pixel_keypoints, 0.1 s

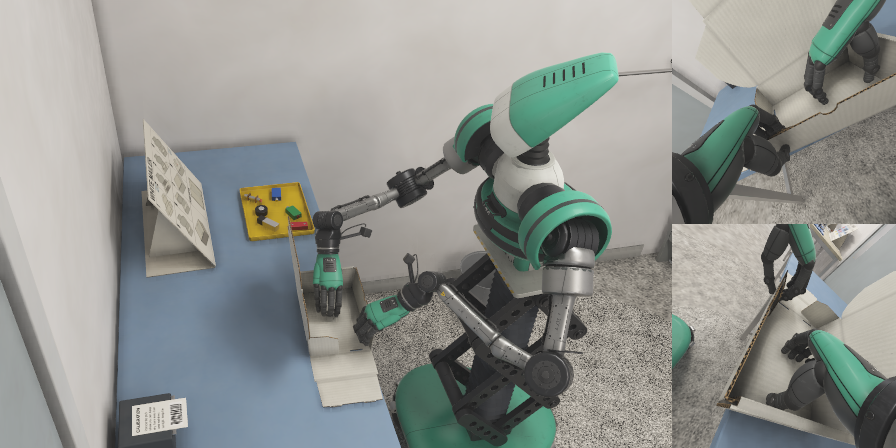R -8 208 1810, -5 79 61, 8 61 -79, 68, tips 14 4 124, 21 88 125, 3 86 125, -12 88 122, -27 86 110. L 89 271 1705, -18 73 66, 95 -3 30, 5, tips 14 -44 118, 21 -61 122, 5 -66 122, -12 -71 121, -28 -73 109. Base. Camera 2150, 3 -79 -62

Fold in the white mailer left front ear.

R498568504496602502497634506t501503500i500501500m501503501r500500500l499503498 L544605505538652504531653506t506482492i500515495m500507499r500508500l500508500 B500500500
